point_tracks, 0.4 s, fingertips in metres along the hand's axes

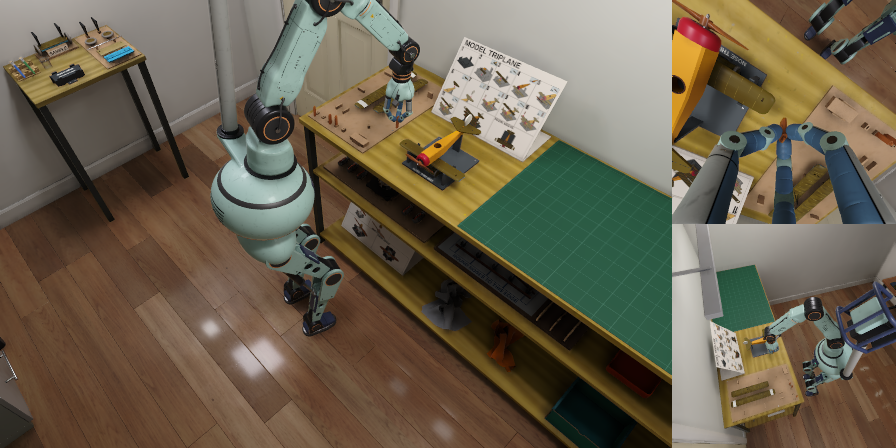R 210 -363 1670, 2 66 75, -70 -52 48, 5, tips 0 -11 146, 10 6 146, -9 5 147. Base. Camera 2016, -4 -64 -77
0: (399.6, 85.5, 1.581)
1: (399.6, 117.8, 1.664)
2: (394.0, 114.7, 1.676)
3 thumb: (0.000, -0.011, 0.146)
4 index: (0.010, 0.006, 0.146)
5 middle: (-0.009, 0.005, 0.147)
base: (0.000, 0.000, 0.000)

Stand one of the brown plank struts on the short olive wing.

0: (409.0, 98.7, 1.586)
1: (408.2, 130.0, 1.671)
2: (403.6, 127.6, 1.680)
3 thumb: (0.000, -0.006, 0.143)
4 index: (0.005, 0.002, 0.143)
5 middle: (-0.004, 0.000, 0.144)
